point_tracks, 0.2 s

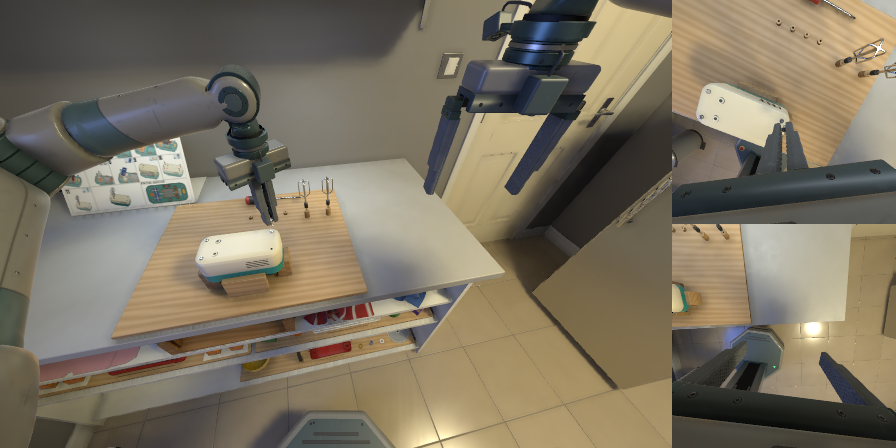R 225 -64 370, 0 73 69, 100 0 0, 128. L -156 -16 529, 0 72 70, 74 -47 48, 8. Base. Camera 1402, 0 -73 -69
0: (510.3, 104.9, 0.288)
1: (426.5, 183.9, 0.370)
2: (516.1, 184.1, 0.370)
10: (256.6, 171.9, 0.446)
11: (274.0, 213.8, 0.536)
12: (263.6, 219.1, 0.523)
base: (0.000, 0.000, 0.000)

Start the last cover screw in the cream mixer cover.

0: (510.2, 105.0, 0.288)
1: (426.4, 184.0, 0.370)
2: (516.1, 184.1, 0.370)
10: (251.9, 179.5, 0.411)
11: (268.6, 223.4, 0.500)
12: (263.2, 229.2, 0.487)
